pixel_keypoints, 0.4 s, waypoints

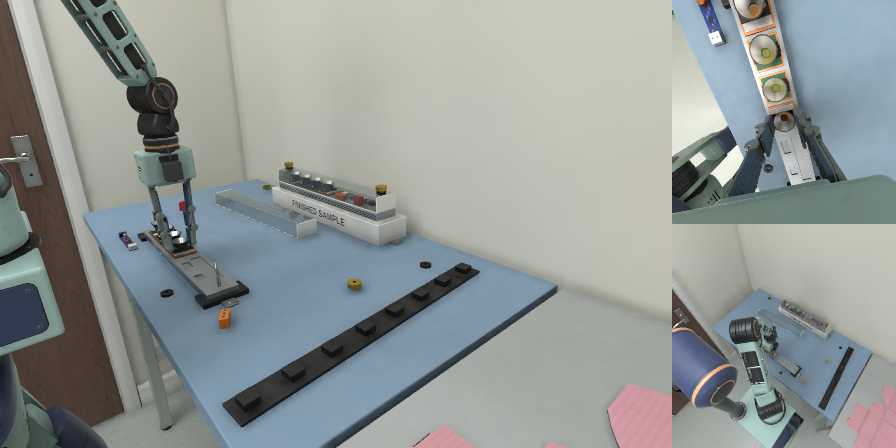R -326 27 847, 4 94 35, 79 -25 56, 34. Base. Camera 355, -4 -94 -34

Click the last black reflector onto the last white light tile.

R333433500328523496359511503 B500500500
